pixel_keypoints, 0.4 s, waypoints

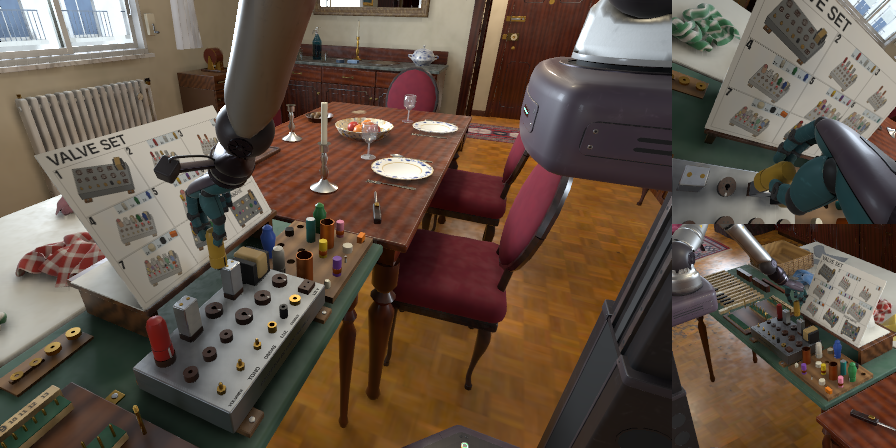R -216 20 656, -2 87 49, -73 -35 59, 20, tips 15 29 124, 23 62 125, 6 67 125, -10 43 56, -22 42 51. Base. Camera 558, 2 -87 -49

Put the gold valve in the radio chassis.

R360480506375576512367567499t500514496i499497499m499490496r500500500l500500500
